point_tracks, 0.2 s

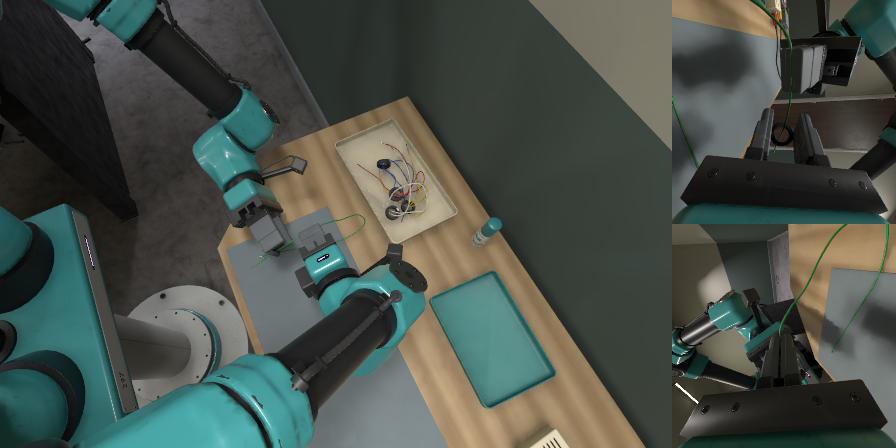R -39 20 596, -39 -65 66, 27 60 75, 0. L -100 29 610, 52 83 -19, -22 -8 -97, 28. Camera 686, -1 -37 -93
0: (340.8, 292.1, 0.517)
1: (309.3, 231.6, 0.588)
2: (313.3, 238.8, 0.604)
10: (241.2, 181.9, 0.633)
11: (269.6, 240.0, 0.587)
12: (280.4, 241.0, 0.633)

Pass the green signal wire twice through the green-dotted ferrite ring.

0: (324.5, 307.6, 0.529)
1: (297.0, 242.8, 0.594)
2: (301.3, 248.9, 0.610)
10: (242.2, 182.2, 0.635)
11: (273.3, 240.2, 0.601)
12: (277.4, 241.2, 0.621)
